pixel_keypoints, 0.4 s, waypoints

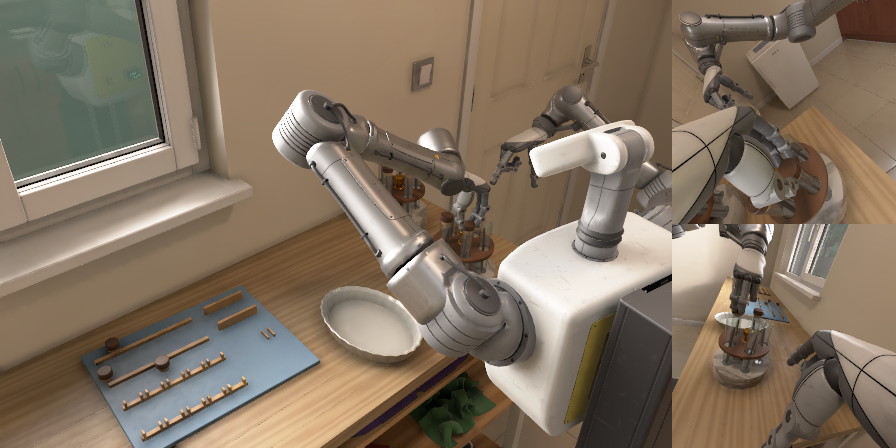R 466 -110 1602, -11 97 20, -97 -6 -23, 73, tips 9 -10 133, 16 112 134, 7 47 80, -11 43 71. L 305 -4 1414, 0 85 53, -80 32 -52, 21, tips 15 -30 134, 26 -67 135, 7 -68 135, -11 -47 60. Base. Camera 1799, -1 -84 -54

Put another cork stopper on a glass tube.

R685367500694438501660434499t500500500i500500500m500499500r500500500 L637427500624501499638492501t500504500i500495500m500496500r500501500 B500500500
